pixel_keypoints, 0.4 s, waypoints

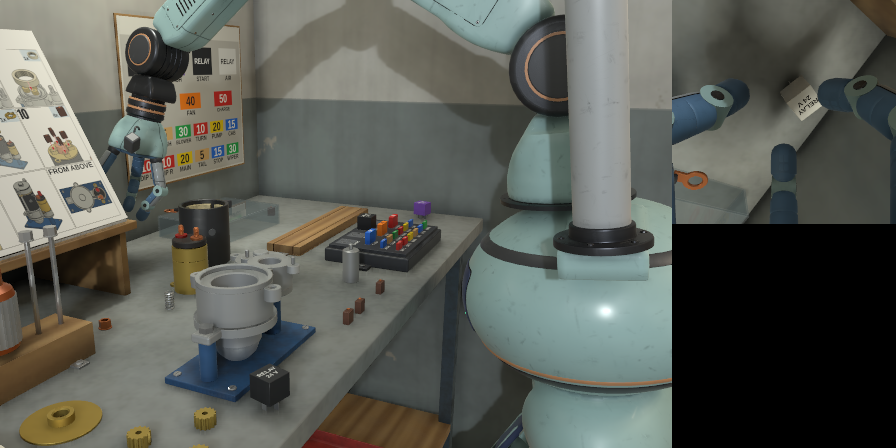R -348 -29 993, -25 96 15, -91 -29 29, 48, tips 0 -32 147, 28 16 147, -27 16 146. Base. Camera 329, 0 -97 -26

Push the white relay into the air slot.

R291393532287503526262486534t500500500i500499499m500500500 B500500500
